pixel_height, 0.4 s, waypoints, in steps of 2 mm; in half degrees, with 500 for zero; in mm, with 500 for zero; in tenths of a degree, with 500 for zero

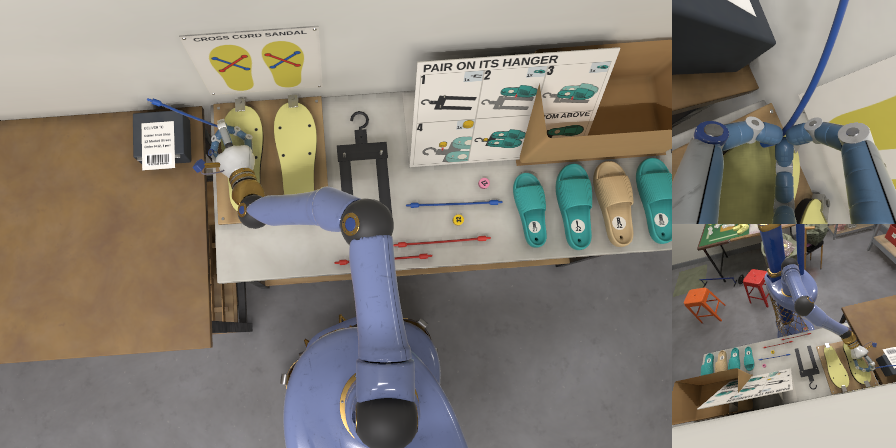R -275 1339 474, -36 30 88, 75 -47 47, 3, tips 0 -10 132, 8 7 133, -6 4 132. Base. Camera 2160, -1 98 18, 100 1 0

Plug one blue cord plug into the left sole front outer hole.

R223126406499500499497t500501499i497497498m501499500 B500500500
